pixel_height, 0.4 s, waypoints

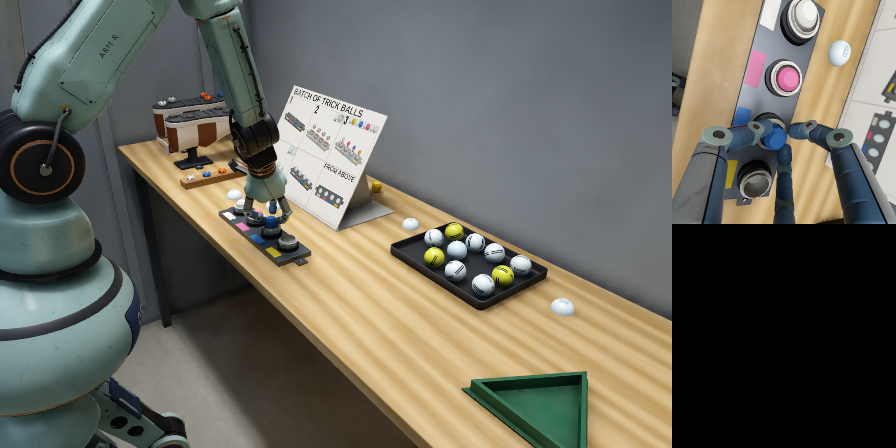R -148 523 1068, 4 91 41, 90 -21 39, 23, tips 0 -23 146, 12 7 144, -18 11 146. Base. Camera 585, 0 46 89, 100 0 0

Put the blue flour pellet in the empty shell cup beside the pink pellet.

R271216057500500500503t500498500i502501500m498502500 B500500500
